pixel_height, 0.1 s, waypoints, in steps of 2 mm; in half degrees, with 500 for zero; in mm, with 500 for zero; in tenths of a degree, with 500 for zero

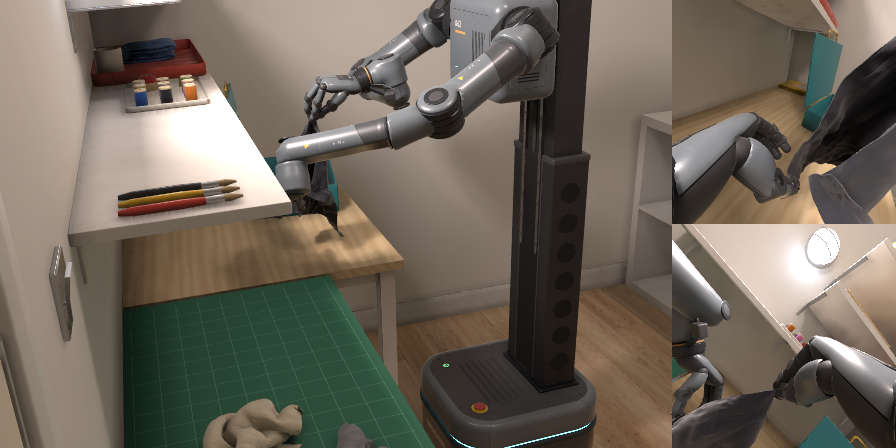R -81 453 1816, -62 78 -2, -74 -60 -31, 0, tips 15 42 124, 24 49 124, 6 50 124, -13 47 121. L -149 660 1754, 33 70 63, 89 0 -46, 35, tips 17 -21 124, 26 -73 125, 6 -73 125, -15 -73 121. Base. Camera 1581, -2 38 93, 100 6 0

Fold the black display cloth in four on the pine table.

R313115564499501500500t506528488i498484493m500492496r499500500 L294207456t500500500i500501500m500500500r500499500 B500500500
